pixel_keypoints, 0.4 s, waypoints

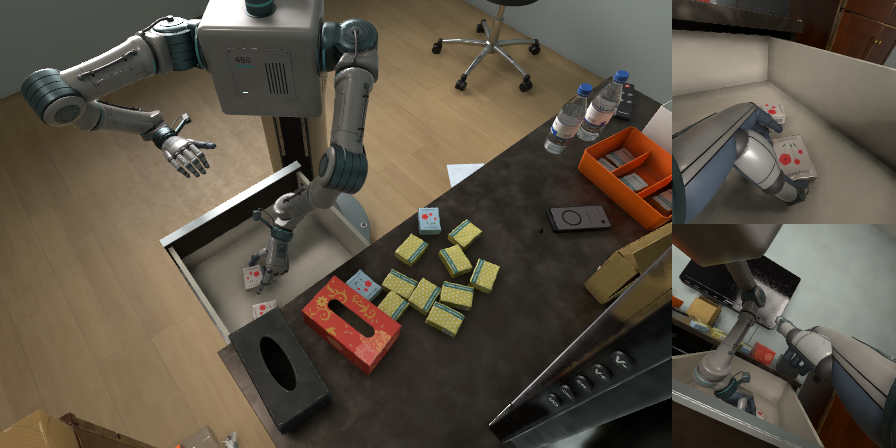R -347 -142 1190, 64 73 24, 34 2 -94, 0, tips 65 96 79, 22 70 106, 5 73 112, -12 68 107, -31 62 93. L -230 152 1271, -64 59 50, -31 -79 53, 51, tips 15 1 122, 15 -94 121, 7 -36 86, -8 -31 78, -18 -32 70. Camera 1555, -3 -56 -83

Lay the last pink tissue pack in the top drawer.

Rt500500500i500501500m501500500l501500499 L441521448413540451419576446t500502500i500497500m500500500r500500499l501500500
